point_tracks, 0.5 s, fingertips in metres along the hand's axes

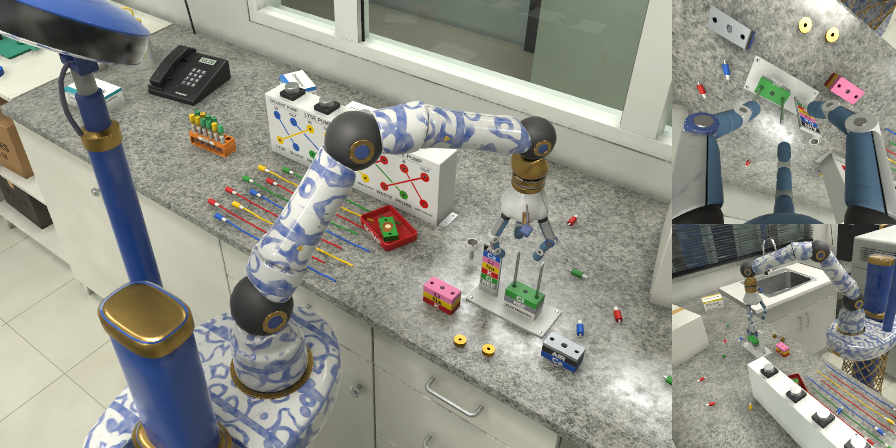R 358 43 1413, 6 77 64, -76 -39 53, 61, tips 0 -39 146, 33 19 147, -33 20 147. Base. Camera 2036, -5 -77 -64
0: (524.9, 196.6, 1.336)
1: (537.1, 253.5, 1.392)
2: (500.0, 236.8, 1.435)
3 thumb: (0.000, -0.039, 0.146)
4 index: (0.033, 0.019, 0.147)
5 middle: (-0.033, 0.020, 0.147)
base: (0.000, 0.000, 0.000)

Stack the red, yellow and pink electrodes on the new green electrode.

0: (460.5, 217.7, 1.397)
1: (474.6, 271.3, 1.452)
2: (440.6, 254.9, 1.495)
4 index: (0.034, 0.019, 0.146)
5 middle: (-0.034, 0.020, 0.147)
